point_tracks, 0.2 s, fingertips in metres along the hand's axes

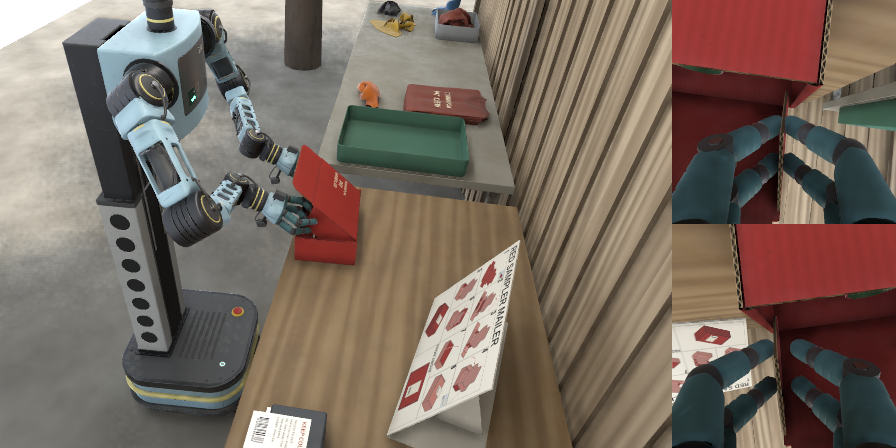R -69 -7 1387, 89 38 25, 10 -71 70, 12, tips 19 -15 130, 19 13 131, -19 14 130, -19 -13 130. L -51 -145 1562, 89 42 20, 5 -52 85, 0, tips 19 5 130, 19 -7 130, -19 -8 130, -19 4 129. Base. Camera 1770, 6 -78 -62
0: (268.2, 203.1, 1.356)
1: (308.5, 224.6, 1.375)
2: (310.1, 216.3, 1.398)
3 thumb: (0.019, -0.015, 0.130)
4 index: (0.019, 0.013, 0.131)
5 middle: (-0.019, 0.014, 0.130)
6 ring: (-0.019, -0.013, 0.130)
10: (282.3, 157.6, 1.538)
11: (318.4, 173.7, 1.571)
12: (317.9, 176.6, 1.554)
13 thumb: (0.019, 0.005, 0.130)
14 index: (0.019, -0.007, 0.130)
15 middle: (-0.019, -0.008, 0.130)
16 ring: (-0.019, 0.004, 0.129)
base: (0.000, 0.000, 0.000)

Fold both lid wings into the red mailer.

0: (267.7, 203.2, 1.355)
1: (307.8, 226.0, 1.371)
2: (309.9, 215.0, 1.401)
3 thumb: (0.019, -0.020, 0.131)
4 index: (0.019, 0.017, 0.131)
5 middle: (-0.019, 0.017, 0.131)
6 ring: (-0.019, -0.019, 0.131)
10: (282.2, 157.8, 1.538)
11: (318.3, 174.0, 1.570)
12: (317.7, 177.0, 1.553)
13 thumb: (0.019, -0.017, 0.116)
14 index: (0.019, 0.028, 0.103)
15 middle: (-0.019, 0.024, 0.107)
16 ring: (-0.019, -0.027, 0.106)
